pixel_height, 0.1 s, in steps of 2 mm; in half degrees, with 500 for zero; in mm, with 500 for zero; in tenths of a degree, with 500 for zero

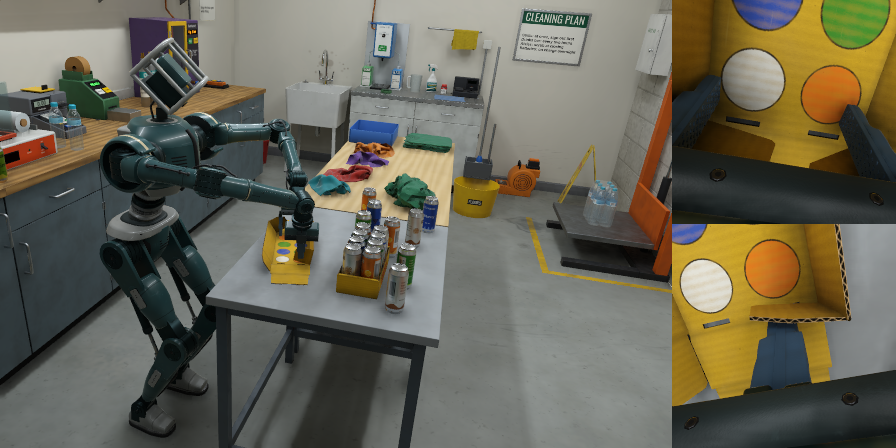R -64 793 1613, 0 98 20, 100 0 2, 0. L -101 823 1850, 0 98 -22, -100 0 -2, 96. Base. Camera 1659, 3 39 92, 100 -7 0

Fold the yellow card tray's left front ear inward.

R301250433500500500500 L294234414500499501501 B500500500
